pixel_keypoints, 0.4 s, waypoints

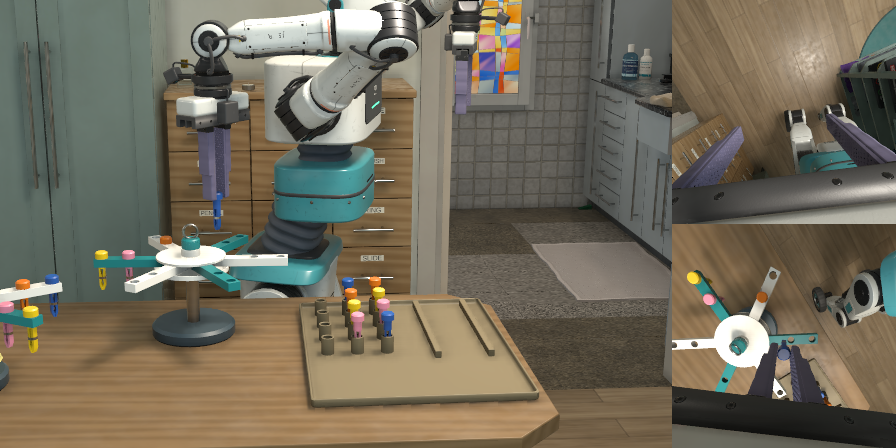R -207 -56 1761, 0 97 26, 63 -20 75, 19. L 289 -272 2325, 0 97 25, -20 25 -95, 128. Base. Camera 620, 0 -97 -25

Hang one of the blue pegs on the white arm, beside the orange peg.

R316352526313453531324451520 L627242500623328500628314500 B500500500
